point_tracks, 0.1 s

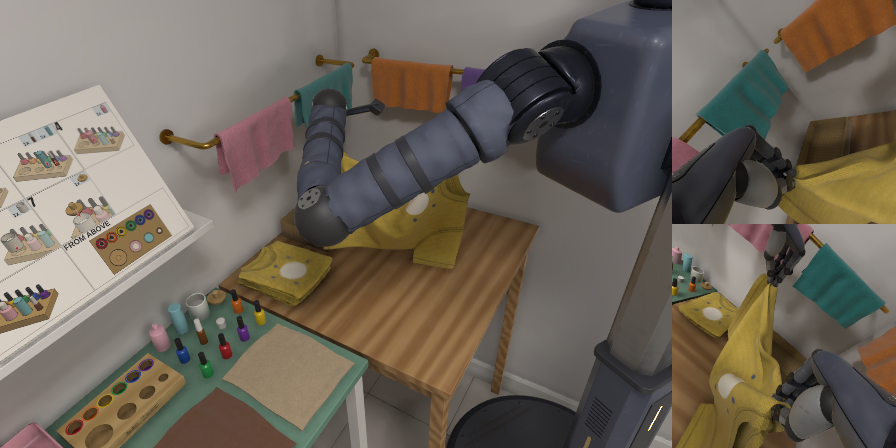R 258 -167 1180, 1 79 61, -88 -29 38, 0, tips 16 32 123, 21 47 124, 4 44 124, -13 47 121, -28 49 109. L 1 -181 1160, 6 68 73, 12 72 -68, 0, tips 15 -39 124, 22 -50 126, 4 -48 125, -12 -47 122, -27 -49 110. Base. Camera 858, -8 -81 -58
0: (444.0, 112.2, 1.107)
1: (441.4, 157.7, 1.176)
2: (433.7, 155.9, 1.184)
3: (0.016, 0.032, 0.123)
4: (0.021, 0.047, 0.124)
5: (0.004, 0.044, 0.124)
6: (-0.013, 0.047, 0.121)
7: (-0.028, 0.049, 0.109)
10: (332.2, 108.2, 1.072)
11: (335.9, 152.3, 1.153)
12: (334.9, 147.3, 1.167)
13: (0.015, -0.039, 0.124)
14: (0.022, -0.050, 0.126)
15: (0.004, -0.048, 0.125)
16: (-0.012, -0.047, 0.122)
17: (-0.027, -0.049, 0.110)
base: (0.000, 0.000, 0.000)

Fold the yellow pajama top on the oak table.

0: (443.9, 112.4, 1.105)
1: (441.3, 157.9, 1.175)
2: (433.6, 156.1, 1.182)
3: (0.021, 0.071, 0.103)
4: (0.018, 0.025, 0.112)
5: (0.005, 0.035, 0.119)
7: (-0.027, 0.049, 0.109)
10: (332.0, 108.3, 1.070)
11: (335.7, 152.4, 1.152)
12: (334.7, 147.4, 1.165)
13: (0.021, -0.079, 0.100)
14: (0.017, -0.024, 0.112)
15: (0.005, -0.035, 0.118)
17: (-0.028, -0.049, 0.110)
